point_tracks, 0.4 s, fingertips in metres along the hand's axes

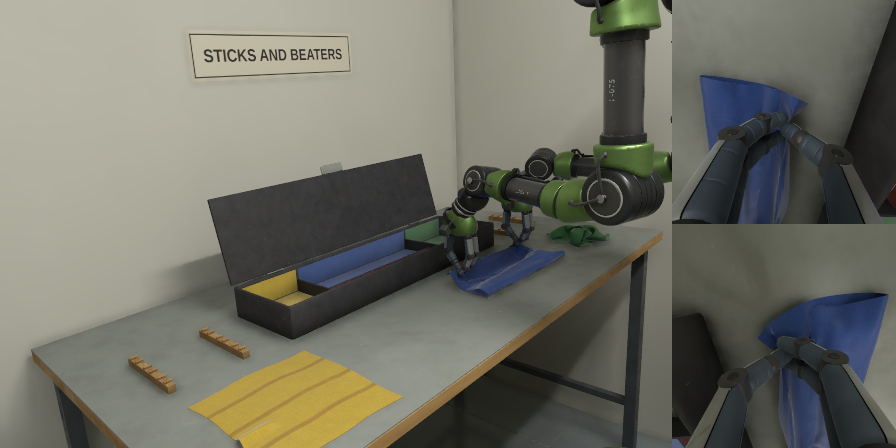R 522 47 1541, 8 97 24, 68 12 -72, 0, tips 0 1 143, 12 1 145, -12 2 145. L 316 109 1354, 8 97 24, -69 -12 72, 0, tips 0 5 146, 12 -5 147, -12 -4 147. Base. Camera 1295, -8 -97 -24
0: (516.0, 198.5, 1.513)
1: (512.7, 238.7, 1.548)
2: (519.2, 239.7, 1.534)
3 thumb: (0.000, 0.001, 0.143)
4 index: (0.012, 0.001, 0.145)
5 middle: (-0.012, 0.002, 0.145)
10: (458.7, 220.1, 1.326)
11: (456.5, 265.3, 1.361)
12: (463.2, 266.7, 1.347)
13 thumb: (0.000, 0.005, 0.146)
14 index: (0.012, -0.005, 0.147)
15 middle: (-0.012, -0.004, 0.147)
base: (0.000, 0.000, 0.000)

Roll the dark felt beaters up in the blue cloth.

0: (516.7, 197.3, 1.511)
1: (513.4, 237.7, 1.546)
2: (519.9, 238.6, 1.532)
3 thumb: (0.000, 0.024, 0.127)
4 index: (0.012, -0.018, 0.133)
5 middle: (-0.012, -0.017, 0.134)
10: (459.3, 218.7, 1.325)
11: (457.0, 264.0, 1.360)
12: (463.8, 265.4, 1.346)
13 thumb: (0.000, -0.025, 0.126)
14 index: (0.012, 0.020, 0.133)
15 middle: (-0.012, 0.020, 0.133)
